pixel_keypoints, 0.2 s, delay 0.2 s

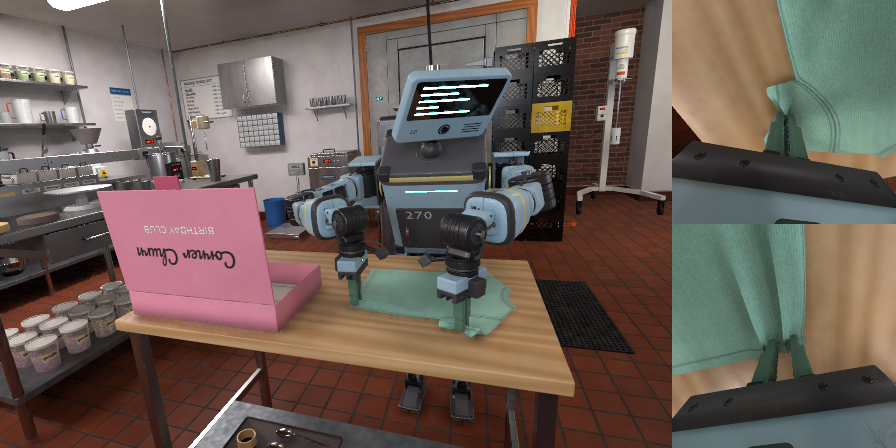R 52 193 971, 8 97 23, -33 25 -91, 18. L 272 216 808, 7 97 24, 78 -20 59, 4. Base. Camera 436, -7 -97 -24

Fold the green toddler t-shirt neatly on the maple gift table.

R514547491521605500515620483 L624571500626646498622651503 B500500500
